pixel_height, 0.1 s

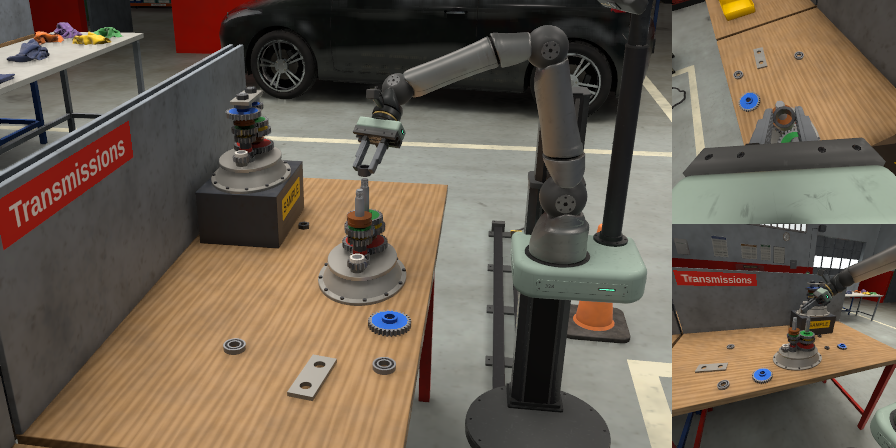R 58 575 1693, -38 65 -65, -86 0 50, 31. Camera 863, -1 39 92, 100 2 0

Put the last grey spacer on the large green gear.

R364164281500499500469
